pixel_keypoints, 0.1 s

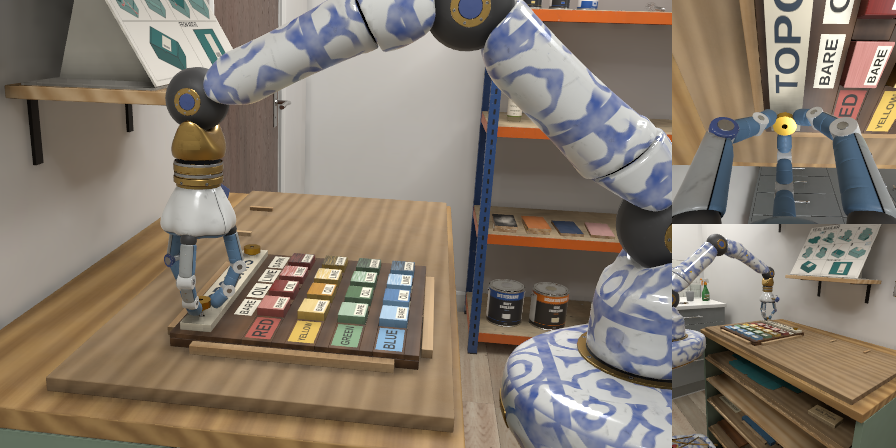R -174 95 888, -4 96 27, 79 20 -58, 22, tips 0 -18 147, 17 10 146, -16 10 147. Base. Camera 418, 3 -96 -28

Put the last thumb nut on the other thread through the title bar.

R363478501357609496371617506t500504499i495497498m505496498 B500500500
